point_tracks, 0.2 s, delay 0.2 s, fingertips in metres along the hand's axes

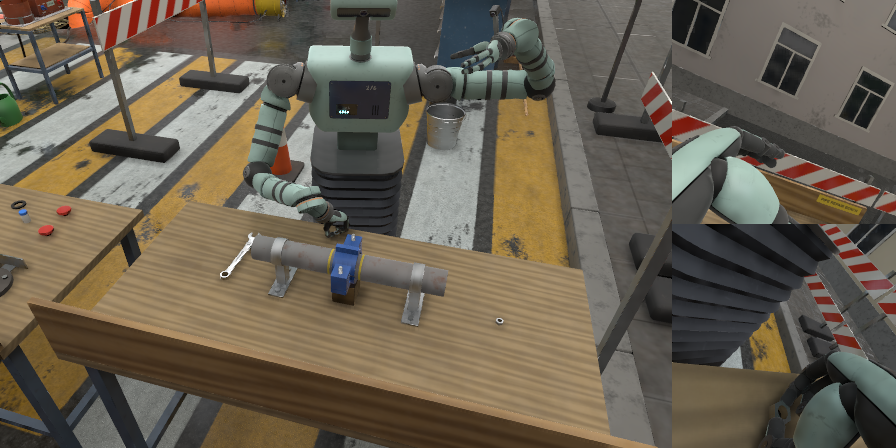R 3 35 1519, 0 78 62, 88 -29 37, 6, tips 15 25 90, 15 51 91, 5 37 59. L 294 -386 1164, -96 27 11, -5 -54 84, 81, tips 13 10 103, 18 -89 104, 3 -89 105. Base. Camera 1760, 0 -79 -61
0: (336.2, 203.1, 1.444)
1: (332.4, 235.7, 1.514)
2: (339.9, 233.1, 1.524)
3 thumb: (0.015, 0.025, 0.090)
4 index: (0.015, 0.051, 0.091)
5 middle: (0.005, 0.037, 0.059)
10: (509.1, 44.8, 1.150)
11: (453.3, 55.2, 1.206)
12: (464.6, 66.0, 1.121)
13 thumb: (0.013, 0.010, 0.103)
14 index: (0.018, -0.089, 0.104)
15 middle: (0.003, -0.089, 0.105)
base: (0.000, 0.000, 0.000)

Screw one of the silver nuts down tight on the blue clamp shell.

0: (336.4, 200.1, 1.438)
1: (333.5, 232.7, 1.508)
2: (339.2, 230.8, 1.515)
3 thumb: (0.015, 0.029, 0.089)
4 index: (0.016, 0.047, 0.090)
5 middle: (0.005, 0.037, 0.056)
10: (509.1, 44.8, 1.150)
11: (453.4, 55.2, 1.206)
12: (464.7, 66.0, 1.121)
